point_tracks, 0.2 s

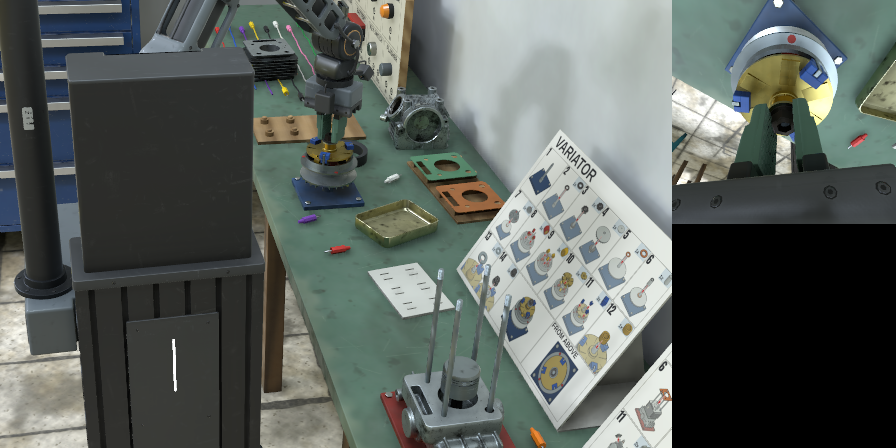R -9 -175 1922, -6 86 50, 89 27 -36, 18. Base. Camera 946, 6 -86 -50
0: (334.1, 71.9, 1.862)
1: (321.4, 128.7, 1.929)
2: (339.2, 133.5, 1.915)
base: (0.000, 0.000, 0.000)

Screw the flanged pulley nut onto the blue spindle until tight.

0: (334.1, 71.9, 1.862)
1: (318.3, 128.1, 1.931)
2: (342.8, 134.8, 1.911)
base: (0.000, 0.000, -0.001)
